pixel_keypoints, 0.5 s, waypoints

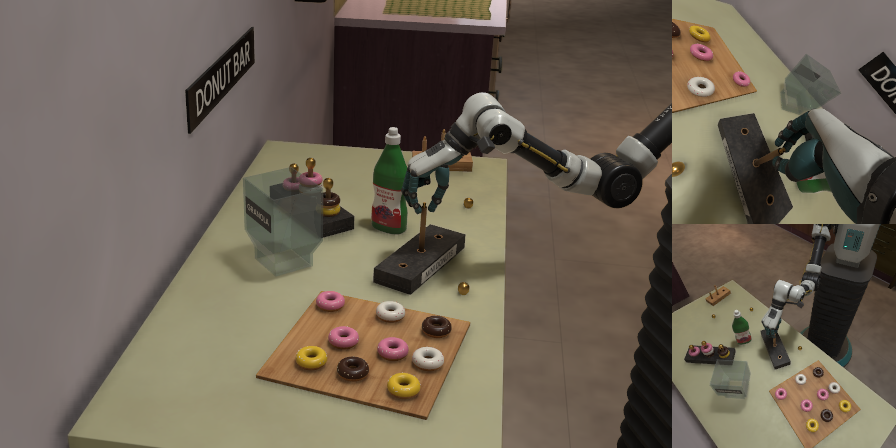R 181 -38 1860, -6 90 44, -99 -1 -12, 13, tips 15 31 124, 24 60 126, 6 58 125, -10 43 56, -22 42 51. Base. Camera 935, 1 -89 -45

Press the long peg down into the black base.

R607367500616449500585449498t500485500i500518500m500520500r501497508l501496506 B500500500
